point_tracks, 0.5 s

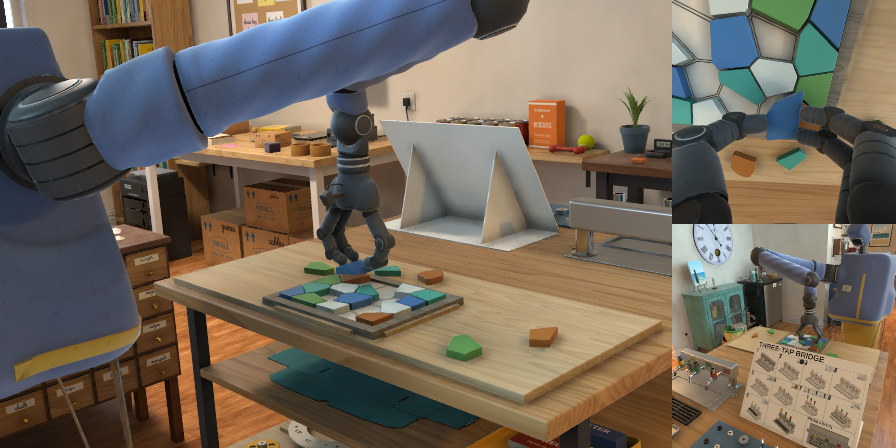R 41 76 1583, 5 97 24, -69 -14 71, 35, tips 0 -31 159, 15 27 160, -15 26 160. Camera 1341, -6 -97 -23
0: (354.3, 200.9, 1.554)
1: (367.6, 266.5, 1.564)
2: (346.7, 261.3, 1.603)
3: (0.000, -0.031, 0.159)
4: (0.015, 0.027, 0.160)
5: (-0.015, 0.026, 0.160)

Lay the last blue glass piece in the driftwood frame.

0: (362.5, 206.7, 1.547)
1: (371.6, 272.2, 1.560)
2: (359.2, 267.4, 1.592)
3: (0.000, -0.024, 0.156)
4: (0.015, 0.021, 0.158)
5: (-0.015, 0.020, 0.158)
